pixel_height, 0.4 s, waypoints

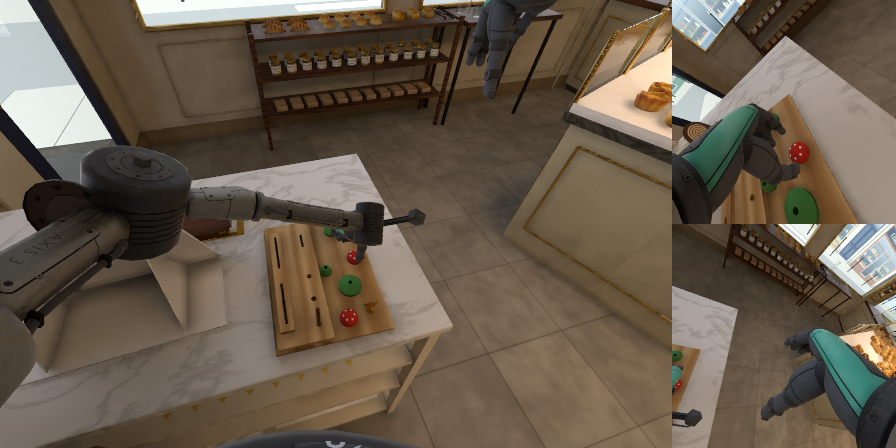R 222 186 485, 0 100 0, 12 0 99, 96, tips 15 -12 123, 21 106 124, 4 106 125, -13 107 122, -28 104 102. L 44 575 455, -1 100 1, 23 1 -97, 33, tips 15 -14 124, 15 -80 125, 6 -43 74, -10 -40 66, -21 -39 59. Base. Camera 626, 0 74 68, 100 0 0

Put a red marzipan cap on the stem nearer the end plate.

R480071441 L354254021499500498501t500500500i500500500m500500500r500500500l500500500 B500500500
